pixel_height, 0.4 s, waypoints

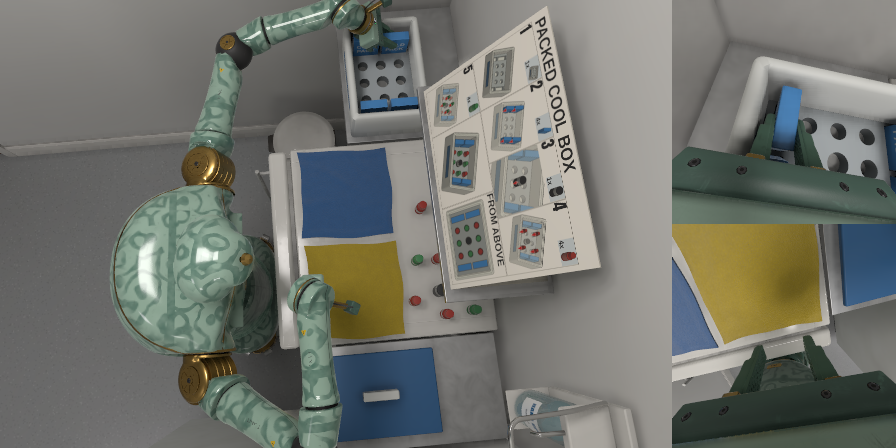R -49 1125 46, 0 100 0, 5 0 -100, 50. L 154 1181 773, 67 74 9, 8 4 -100, 24. Base. Camera 1277, 0 98 21, 100 0 0

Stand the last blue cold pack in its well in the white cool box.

R315302152500500500500 L390038096500500500510 B500500500
